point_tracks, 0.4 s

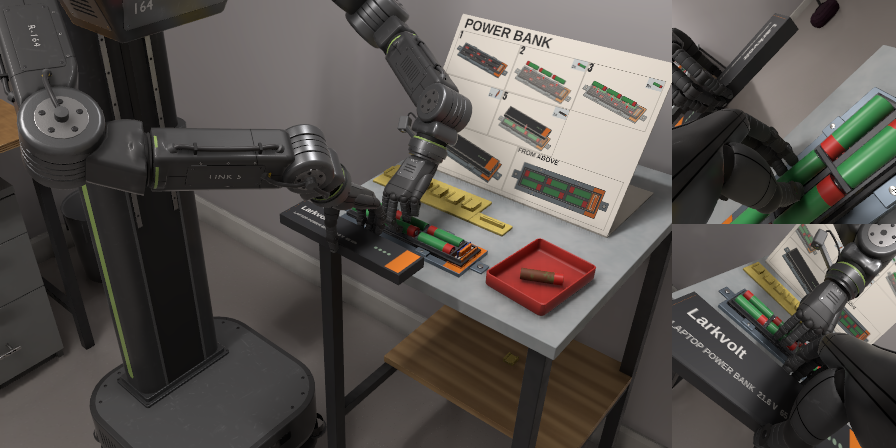R 19 17 1090, 2 83 56, 68 -42 60, 52, tips 12 8 105, 17 72 105, 3 72 105, -11 73 102, -23 67 91. L 110 -4 1217, 5 84 54, 68 -42 59, 13, tips 12 -26 105, 20 -52 105, 5 -51 105, -9 -36 47, -18 -35 43. Base. Camera 708, -2 -83 -56
0: (346.7, 165.1, 1.023)
1: (331.3, 244.6, 1.069)
2: (362.9, 224.3, 1.112)
3: (0.012, 0.008, 0.105)
4: (0.017, 0.072, 0.105)
5: (0.003, 0.072, 0.105)
6: (-0.011, 0.073, 0.102)
7: (-0.023, 0.067, 0.091)
10: (399.8, 158.0, 1.152)
11: (405.8, 216.7, 1.227)
12: (393.6, 224.9, 1.207)
13: (0.012, -0.026, 0.105)
14: (0.020, -0.052, 0.105)
15: (0.005, -0.051, 0.105)
16: (-0.009, -0.036, 0.047)
17: (-0.018, -0.035, 0.043)
base: (0.000, 0.000, 0.000)

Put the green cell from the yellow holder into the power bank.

0: (346.7, 165.1, 1.023)
1: (334.7, 242.5, 1.073)
2: (359.7, 226.3, 1.107)
3: (0.014, 0.045, 0.094)
4: (0.017, 0.050, 0.102)
5: (0.003, 0.059, 0.103)
6: (-0.010, 0.067, 0.102)
10: (399.8, 158.0, 1.152)
11: (406.0, 216.6, 1.227)
12: (393.4, 225.0, 1.207)
13: (0.012, -0.025, 0.105)
14: (0.019, -0.053, 0.105)
15: (0.006, -0.052, 0.105)
